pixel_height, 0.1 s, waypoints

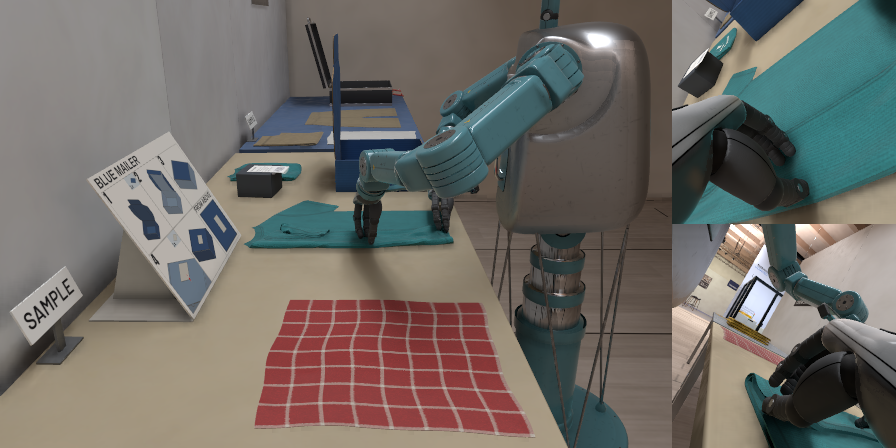R 253 477 1304, -3 70 -72, -35 -68 -64, 11, tips 15 33 125, 21 59 125, 4 60 125. L 65 481 1259, 0 100 0, 29 0 -96, 28, tips 15 -26 125, 21 -68 125, 4 -68 126. Base. Camera 503, -1 34 94, 100 2 0

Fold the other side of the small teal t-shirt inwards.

R443224028500500500503t500499500i500504500m500502500 L367232027500500500499t500500500i500500500m500501499 B500500500
